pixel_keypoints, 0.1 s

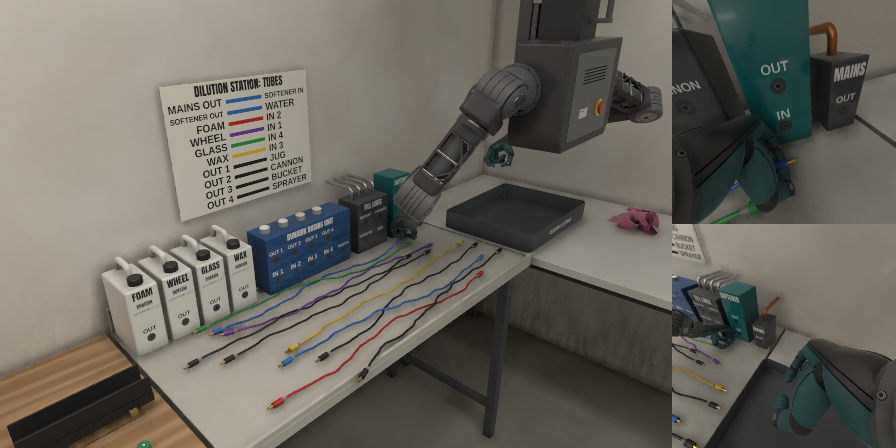R 607 -209 1844, -11 99 -5, -74 -5 67, 10, tips 18 29 106, 17 65 108, 6 43 74, -10 40 66. L 269 53 1850, 29 72 63, 72 27 -64, 1, tips 18 -35 105, 19 -57 107, 6 -44 68, -10 -40 62. Base. Camera 789, -3 -92 -39

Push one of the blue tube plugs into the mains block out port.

R663369500663415502657416498t500500500i500500500m500501500r500500500 L564475495572511498570509494t502487494i503514492m500500497r500500497 B500500500
